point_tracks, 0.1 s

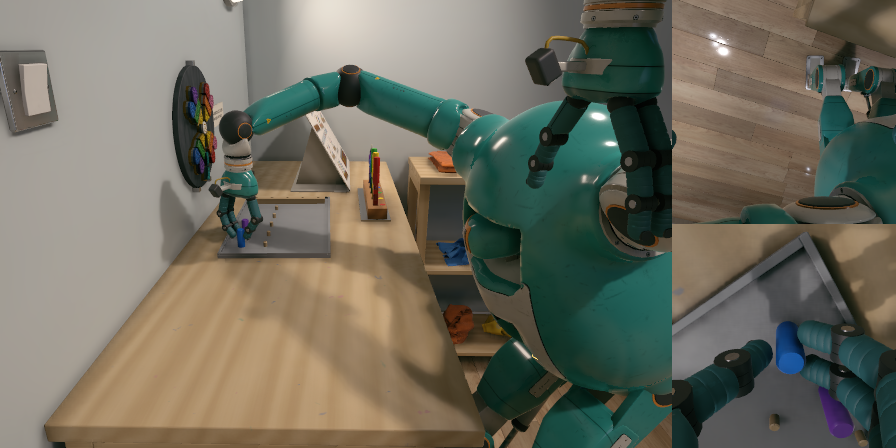R -214 17 1080, -3 92 39, -88 -21 43, 15, tips 0 -16 146, 12 16 147, -12 16 147. L 237 -28 452, 0 94 35, -25 -34 91, 126, tips 0 75 145, 12 -74 147, -12 -74 147. Base. Camera 441, 0 -94 -35
0: (238.2, 179.7, 1.034)
1: (246.6, 232.0, 1.073)
2: (234.5, 228.6, 1.088)
3: (0.000, -0.016, 0.146)
4: (0.012, 0.016, 0.147)
5: (-0.012, 0.016, 0.147)
10: (611.2, 59.9, 0.410)
11: (536.5, 174.4, 0.518)
12: (650.4, 219.2, 0.385)
13: (0.000, 0.075, 0.145)
14: (0.012, -0.074, 0.147)
15: (-0.012, -0.074, 0.147)
base: (0.000, 0.000, 0.000)

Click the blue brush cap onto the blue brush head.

0: (238.2, 179.6, 1.034)
1: (244.8, 231.5, 1.075)
2: (236.2, 229.1, 1.086)
3: (0.000, -0.010, 0.146)
4: (0.012, 0.011, 0.147)
5: (-0.012, 0.011, 0.147)
